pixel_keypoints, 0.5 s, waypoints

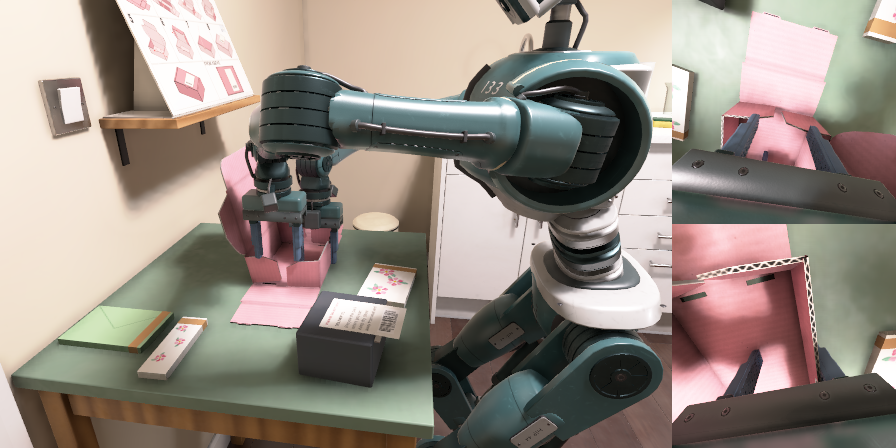R -41 73 951, 2 96 27, 99 3 -17, 63. L -113 55 834, 1 92 38, -99 -6 16, 66. Base. Camera 1217, -2 -93 -37

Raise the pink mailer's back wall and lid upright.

R478481511463558511501558508 L445466514430551512468554513
